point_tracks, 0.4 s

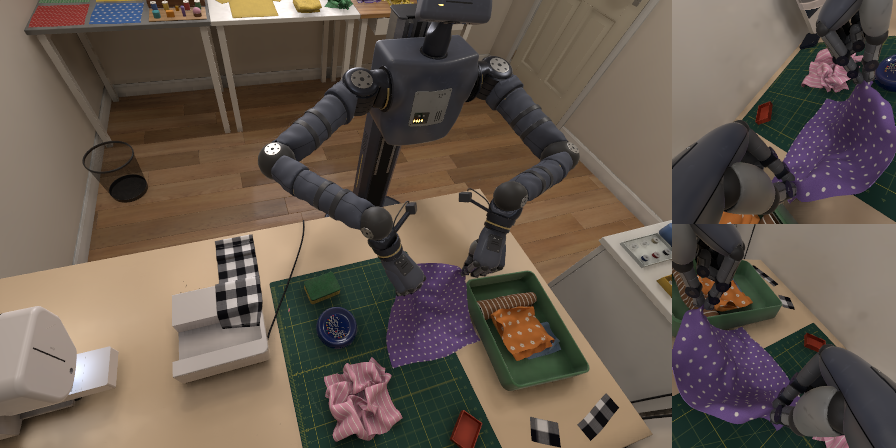R 178 154 842, 5 52 86, 68 61 -41, 0, tips 14 40 126, 17 51 126, 6 45 63, -10 43 56, -22 42 51. L 343 124 879, -19 60 78, 23 -75 63, 0, tips 13 -42 125, 16 -53 126, 6 -45 62, -10 -43 56, -22 -42 51. Base. Camera 1677, 8 -58 -81
0: (411.8, 264.2, 0.740)
1: (401.8, 280.8, 0.846)
2: (407.8, 286.2, 0.838)
3: (0.014, 0.040, 0.126)
4: (0.017, 0.051, 0.126)
5: (0.006, 0.045, 0.063)
6: (-0.010, 0.043, 0.056)
7: (-0.022, 0.042, 0.051)
10: (489.0, 245.0, 0.785)
11: (464.0, 266.5, 0.885)
12: (464.1, 272.8, 0.873)
13: (0.013, -0.042, 0.125)
14: (0.016, -0.053, 0.126)
15: (0.006, -0.045, 0.062)
16: (-0.010, -0.043, 0.056)
17: (-0.022, -0.042, 0.051)
base: (0.000, 0.000, 0.000)

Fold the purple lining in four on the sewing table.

0: (410.3, 251.5, 0.743)
1: (401.4, 269.1, 0.850)
2: (407.3, 274.4, 0.842)
3: (0.018, 0.069, 0.114)
4: (0.022, 0.026, 0.114)
7: (-0.021, 0.042, 0.051)
10: (490.5, 233.3, 0.791)
11: (464.2, 255.4, 0.891)
12: (464.4, 261.7, 0.878)
13: (0.018, -0.067, 0.114)
14: (0.021, -0.028, 0.114)
15: (0.006, -0.044, 0.063)
16: (-0.010, -0.044, 0.056)
17: (-0.021, -0.041, 0.051)
